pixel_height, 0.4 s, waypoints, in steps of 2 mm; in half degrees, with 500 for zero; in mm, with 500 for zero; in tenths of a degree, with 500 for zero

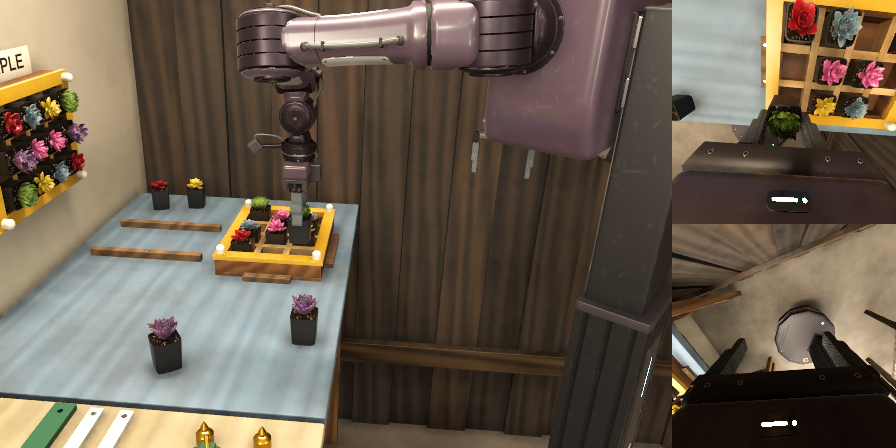R 396 439 1359, 0 100 0, 94 0 -33, 110. L -65 477 1151, 1 100 0, 10 0 100, 45. Base. Camera 1411, 1 40 92, 100 -2 0

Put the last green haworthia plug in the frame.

R500169486500500500500 L300213464501500501497 B500500500
